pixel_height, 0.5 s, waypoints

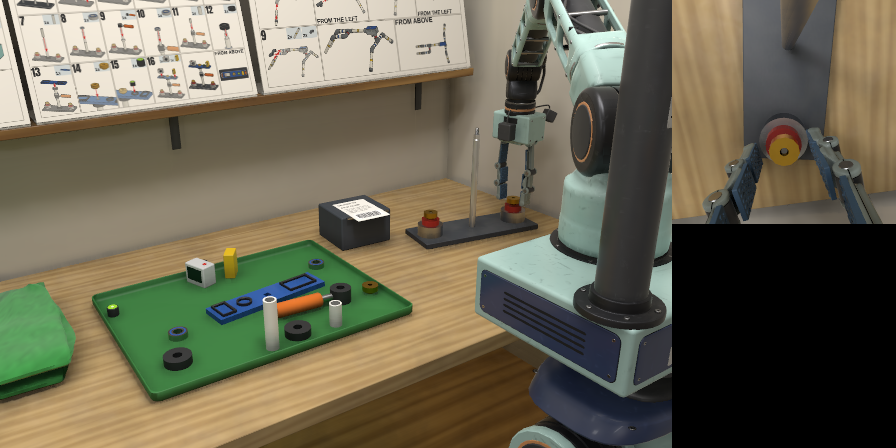R 385 489 1420, 0 100 0, -63 0 78, 50. Base. Camera 568, -1 36 93, 100 2 0

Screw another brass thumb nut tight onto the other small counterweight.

R513192078500498500458
